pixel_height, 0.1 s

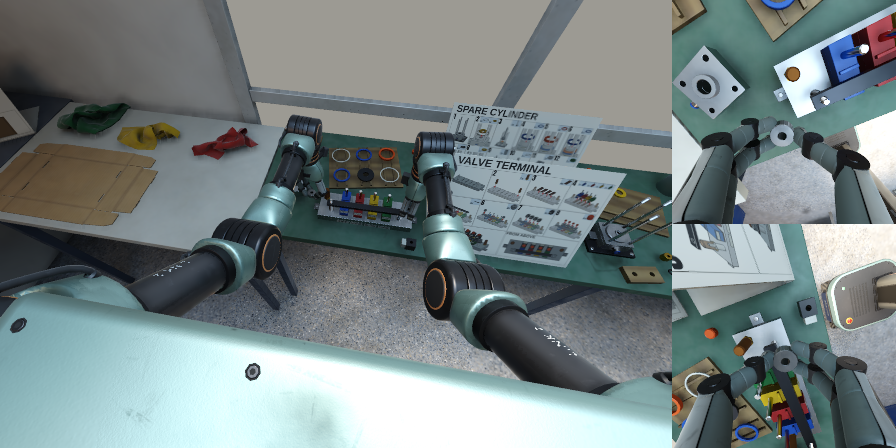R 215 664 439, 1 100 -2, -44 -2 -90, 15, tips 0 -17 145, 12 15 146, -12 15 146. L -74 675 505, -1 100 -1, 79 0 -62, 15, tips 0 16 145, 12 -16 146, -12 -15 147. Base. Camera 788, 0 86 50, 100 0 0

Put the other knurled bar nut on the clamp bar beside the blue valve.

R403203116501475501485t500524489i500482492m500478490 L316192114500446501485t500475487i500519492m500521491 B500500500
